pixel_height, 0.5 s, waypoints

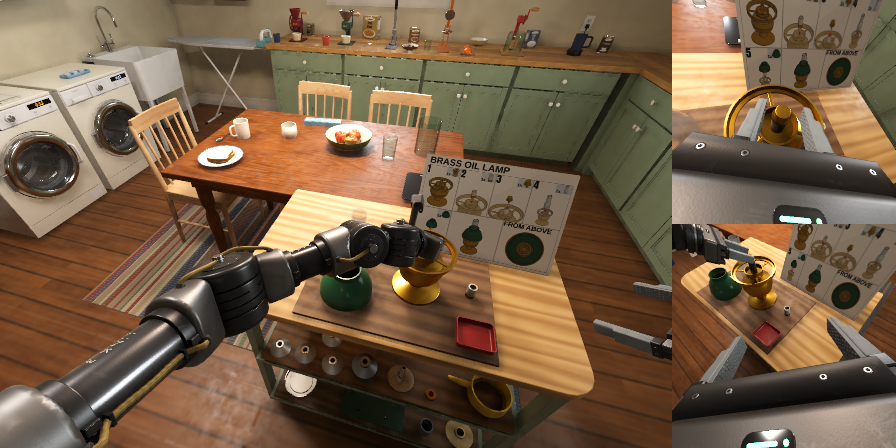R 479 439 296, -38 54 75, 84 -14 53, 110. L 225 517 551, 53 53 66, 78 0 -62, 46. Camera 725, 0 65 76, 100 0 0

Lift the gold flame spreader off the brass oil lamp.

R624307286 L427237203500500500472
